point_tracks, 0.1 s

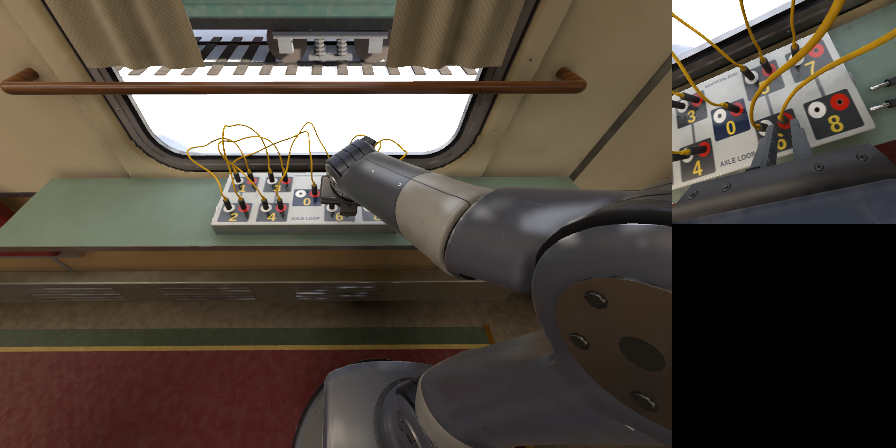R 26 -50 623, -1 13 99, 100 7 0, 21. Base. Head 0 50. Camera 521, 0 -65 -76
0: (349.4, 187.5, 0.505)
1: (337.4, 200.7, 0.624)
2: (355.2, 201.9, 0.623)
base: (0.000, 0.000, 0.000)
head: (0.000, 0.865)

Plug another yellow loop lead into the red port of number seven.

0: (352.9, 177.9, 0.468)
1: (337.2, 196.9, 0.586)
2: (358.2, 200.5, 0.585)
